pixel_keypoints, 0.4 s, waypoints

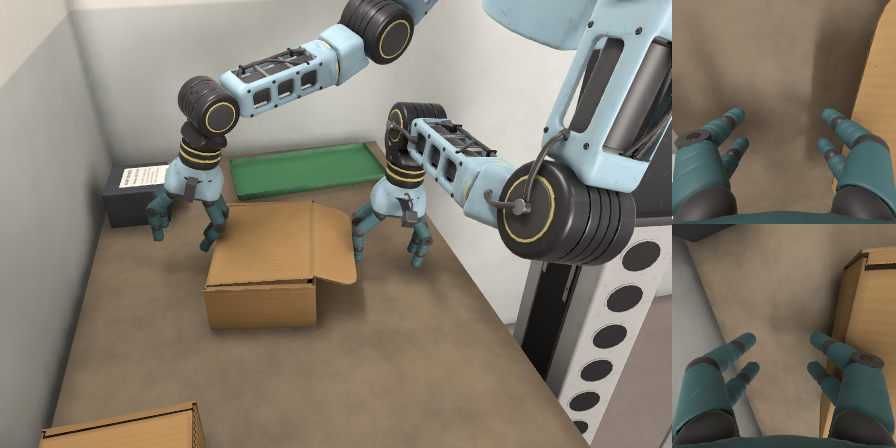R -243 13 844, -30 80 52, 95 23 20, 56, tips 18 -37 131, 19 35 131, -19 35 131, -19 -37 131. L 83 43 866, -15 83 54, -99 -10 -12, 80, tips 19 47 131, 19 -49 131, -19 -49 131, -19 47 131. Base. Camera 554, -1 -83 -55

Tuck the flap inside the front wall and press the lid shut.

R361417500325503500375519501t500500500i500503500m500504500r500501500 L551429486499516483561531489t499503500i500500500m500500500r500503500 B500500500
